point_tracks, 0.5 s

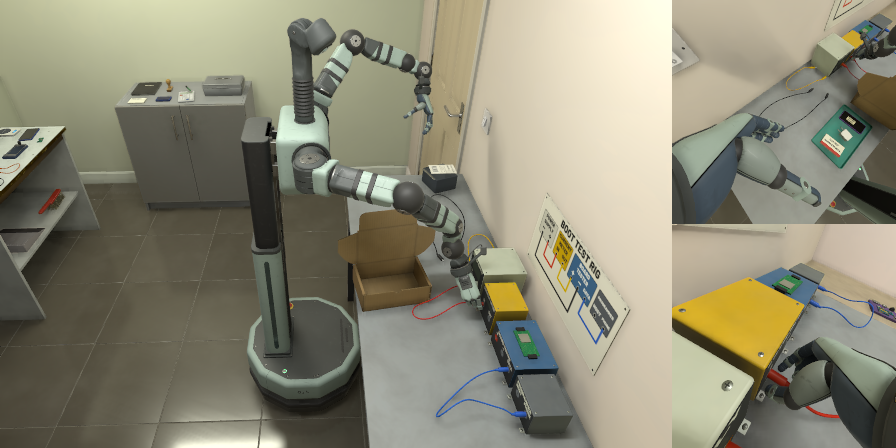R 456 250 1487, 46 62 63, 0 71 -71, 12, tips 12 23 104, 12 59 105, 6 36 57, -8 35 50. L 308 -385 1796, -59 81 6, -80 -57 -18, 81, tips 13 10 103, 18 -89 104, 3 -89 105, -11 -90 102. Base. Camera 1150, -1 -80 -60
0: (467.2, 280.6, 1.411)
1: (476.8, 297.0, 1.498)
2: (479.0, 305.3, 1.475)
3: (0.012, 0.023, 0.104)
4: (0.012, 0.059, 0.105)
5: (0.006, 0.036, 0.057)
6: (-0.008, 0.035, 0.050)
10: (433.6, 97.6, 1.789)
11: (404.8, 115.1, 1.787)
12: (424.9, 131.0, 1.805)
13: (0.013, 0.010, 0.103)
14: (0.018, -0.089, 0.104)
15: (0.003, -0.089, 0.105)
16: (-0.011, -0.090, 0.102)
base: (0.000, 0.000, 0.000)

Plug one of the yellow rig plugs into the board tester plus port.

0: (465.9, 279.5, 1.408)
1: (475.5, 295.8, 1.495)
2: (477.8, 304.4, 1.472)
3: (0.012, 0.021, 0.104)
4: (0.012, 0.058, 0.105)
5: (0.005, 0.037, 0.062)
6: (-0.008, 0.034, 0.054)
10: (433.6, 97.6, 1.789)
11: (404.8, 115.1, 1.787)
12: (424.9, 131.1, 1.805)
